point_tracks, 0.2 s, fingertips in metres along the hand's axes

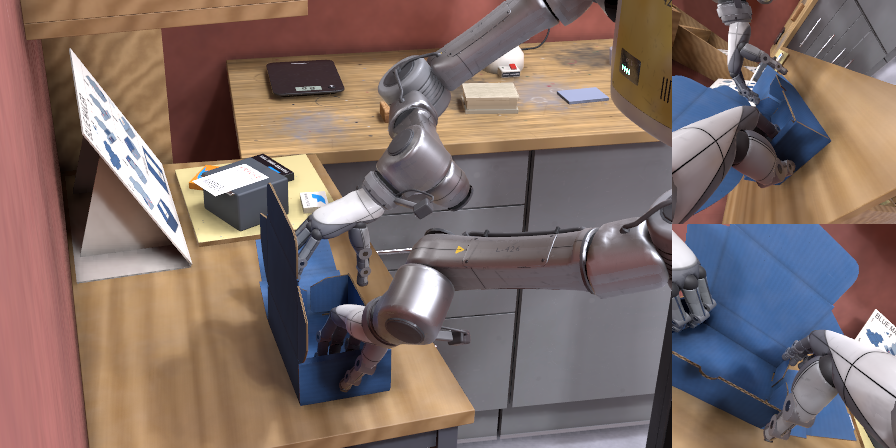R -12 85 1616, -15 89 44, -97 -4 -25, 97, tips 9 -6 134, 25 108 136, 7 107 136, -11 108 131. L 11 212 1457, -33 83 45, 30 55 -78, 4, tips 17 -41 133, 24 -61 134, 6 -62 135, -12 -65 131. Base. Camera 911, -1 -88 -47
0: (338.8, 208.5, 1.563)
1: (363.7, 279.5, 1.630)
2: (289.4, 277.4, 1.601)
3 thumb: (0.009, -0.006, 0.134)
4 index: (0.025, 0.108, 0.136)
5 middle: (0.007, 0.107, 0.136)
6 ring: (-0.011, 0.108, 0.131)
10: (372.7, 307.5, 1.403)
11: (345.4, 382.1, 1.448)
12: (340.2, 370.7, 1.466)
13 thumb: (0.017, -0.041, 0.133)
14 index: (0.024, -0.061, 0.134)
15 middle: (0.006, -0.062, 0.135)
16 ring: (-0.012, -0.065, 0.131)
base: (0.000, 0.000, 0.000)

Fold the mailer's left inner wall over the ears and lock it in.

0: (338.6, 204.4, 1.559)
1: (366.1, 274.4, 1.626)
2: (293.3, 275.1, 1.600)
3 thumb: (0.009, -0.007, 0.134)
4 index: (0.025, 0.109, 0.136)
5 middle: (0.006, 0.099, 0.138)
6 ring: (-0.011, 0.109, 0.131)
10: (356.4, 313.0, 1.398)
11: (342.6, 385.9, 1.454)
12: (338.7, 376.2, 1.470)
13 thumb: (0.020, -0.064, 0.124)
14 index: (0.022, -0.049, 0.130)
15 middle: (0.006, -0.055, 0.133)
16 ring: (-0.012, -0.062, 0.130)
